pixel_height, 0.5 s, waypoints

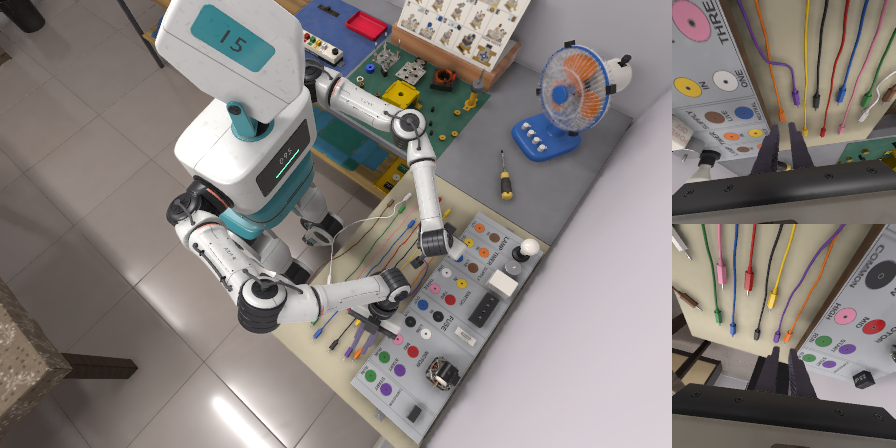R 5 1023 86, -30 85 -44, 87 6 -49, 18. L 283 1039 410, 36 84 41, -76 0 65, 18. Base. Camera 1096, -5 91 40, 100 6 0

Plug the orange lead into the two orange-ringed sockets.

R359349038491521498500 L447236038503499498500
